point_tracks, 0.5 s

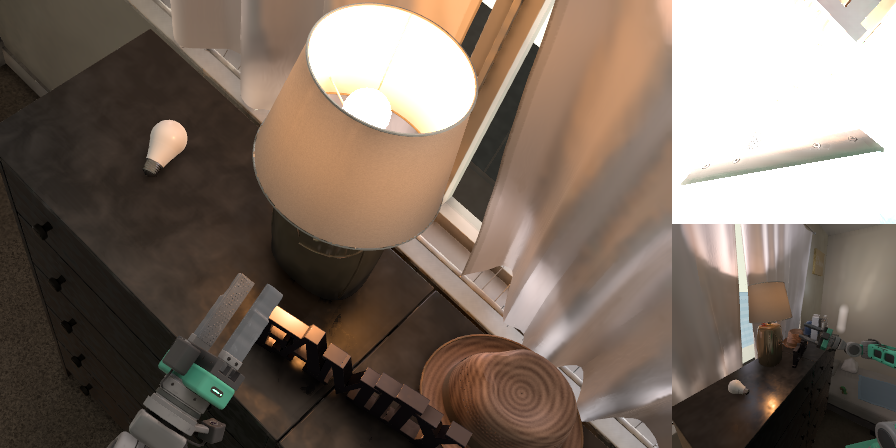R -101 85 1126, 54 -80 24, -57 -14 81, 60. Camera 1271, 16 -48 -87
0: (199.1, 370.9, 1.097)
1: (271.0, 297.1, 1.094)
2: (239.0, 284.0, 1.159)

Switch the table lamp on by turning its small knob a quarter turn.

done
